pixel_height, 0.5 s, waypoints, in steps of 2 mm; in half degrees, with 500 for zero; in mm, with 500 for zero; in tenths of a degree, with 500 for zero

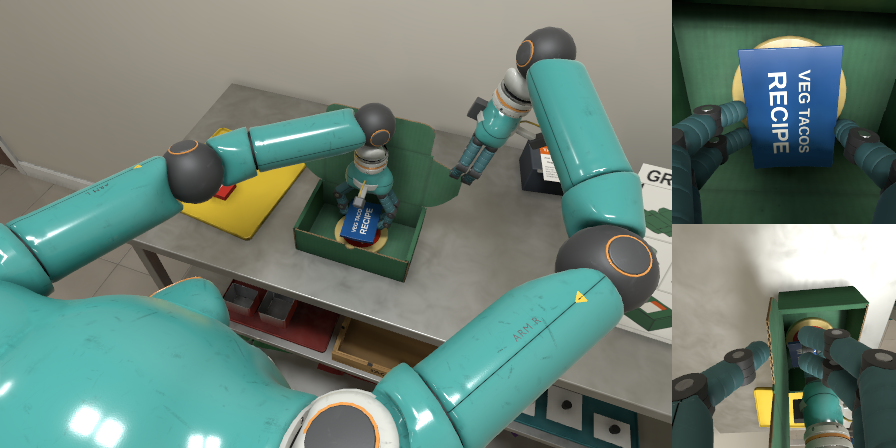R 228 550 563, -22 97 10, -38 1 -92, 21, tips 0 -20 146, 12 19 146, -12 19 147. L 64 705 578, 0 100 0, -94 0 35, 65, tips 0 48 145, 12 -36 147, -12 -33 146. Base. Camera 1633, 0 79 62, 100 0 0

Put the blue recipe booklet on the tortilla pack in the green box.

R462165542500500500501t500500500i500500500m500500500 L364225446501499500501t500501500i500499500m500499500 B500500500
